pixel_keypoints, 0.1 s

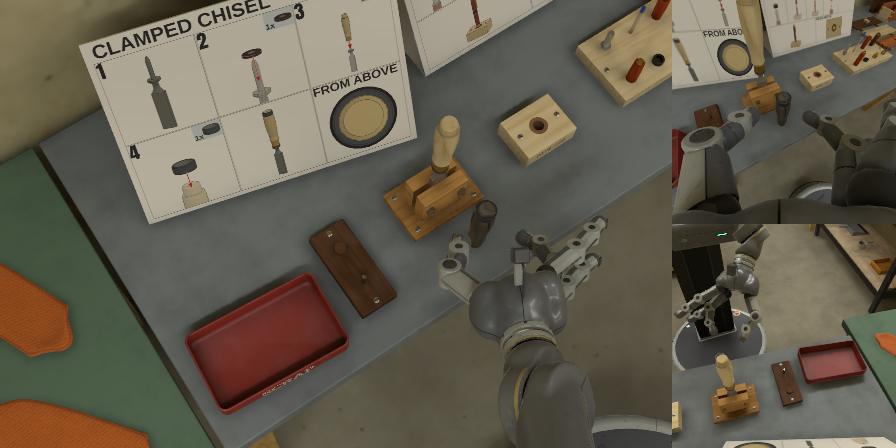R 206 27 1218, -5 -58 81, 100 -7 1, 57, tips 0 -44 176, 30 124 157, 0 36 178, -30 123 159. Camera 2106, -1 -36 -93

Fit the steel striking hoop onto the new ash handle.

R677617503631529503685523503t500505500i500501500m500499500r500502498
